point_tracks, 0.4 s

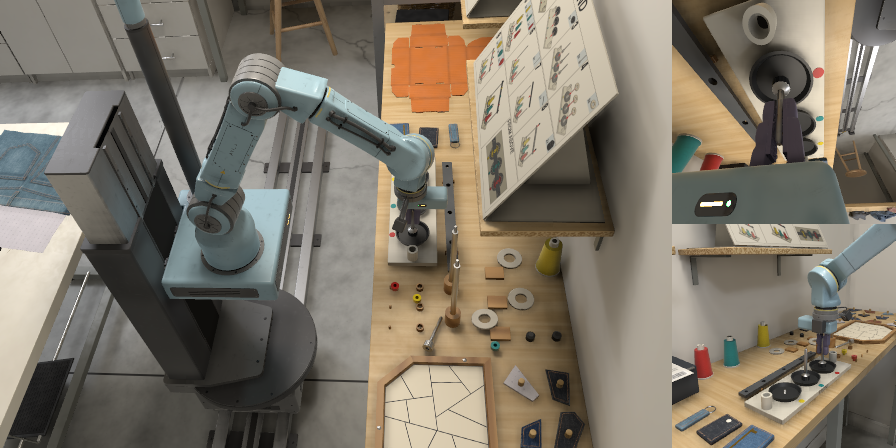R 168 -13 1414, 10 63 77, -99 -2 14, 7. Base. Camera 1169, -10 -63 -77
0: (409.5, 180.7, 1.322)
1: (416.1, 217.4, 1.412)
2: (404.1, 217.2, 1.416)
base: (0.000, 0.000, 0.000)

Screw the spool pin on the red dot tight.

0: (409.4, 180.2, 1.324)
1: (412.8, 219.6, 1.410)
2: (407.3, 214.2, 1.422)
